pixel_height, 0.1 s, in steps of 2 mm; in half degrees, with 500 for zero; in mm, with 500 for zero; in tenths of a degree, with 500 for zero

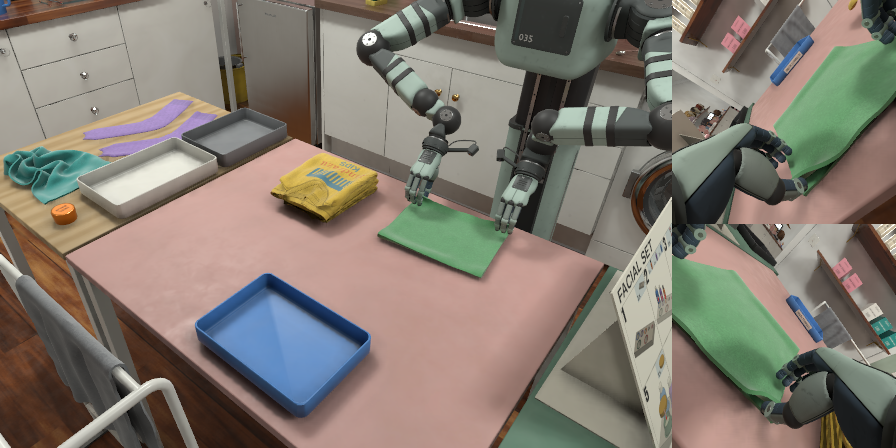R 215 704 1066, -10 99 -14, -55 -17 -82, 32, tips 12 17 104, 18 62 105, 3 62 105, -10 62 102. L 386 699 954, -11 98 -14, 55 18 82, 32, tips 12 -17 104, 18 -62 105, 3 -62 105, -11 -62 102. Base. Camera 1534, 0 59 81, 100 0 0

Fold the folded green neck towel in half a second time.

R422196415500500500501t500500500i500500500m500500500r500500500 L503222417500500500501t500500500i500500500m500500500r500500500
